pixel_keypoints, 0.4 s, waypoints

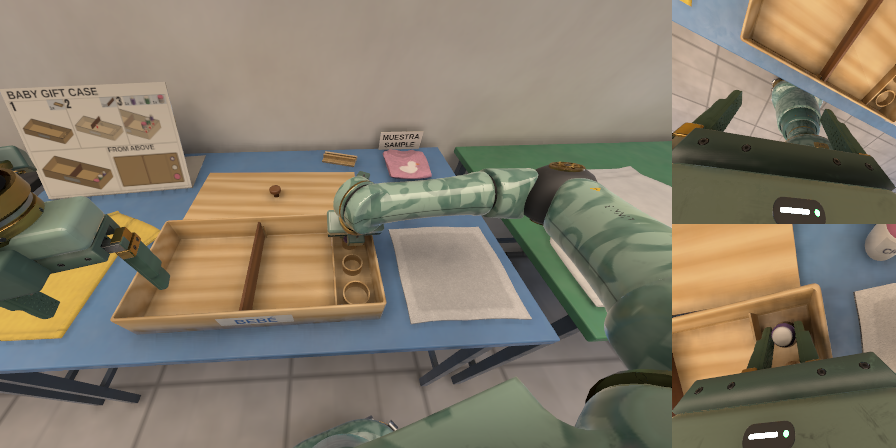R 34 22 582, -4 25 97, 100 -5 5, 29. L -276 80 282, 0 66 75, 95 -22 20, 110. Base. Head -18 48. Camera 496, 0 -67 -74

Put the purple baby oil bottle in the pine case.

R519497515504516513521515512 L162500499 B500500500
